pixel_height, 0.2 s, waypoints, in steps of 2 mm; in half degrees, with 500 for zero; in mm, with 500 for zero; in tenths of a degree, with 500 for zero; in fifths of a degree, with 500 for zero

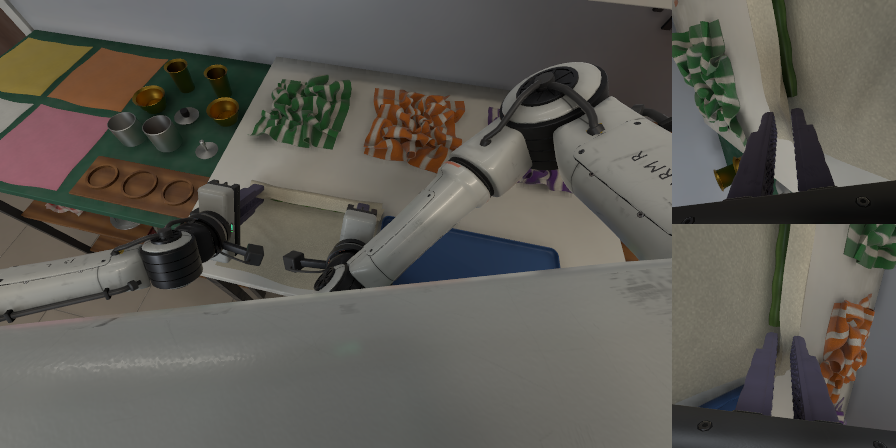R 53 502 290, 17 59 79, 15 -81 57, 14. L -168 502 337, 17 59 79, -14 81 -57, 16. Base. Head -6 62. Camera 1327, 0 88 47, 100 0 0

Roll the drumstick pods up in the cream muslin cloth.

R360216414499500500503 L254197414501501500502 B500500500 E500500
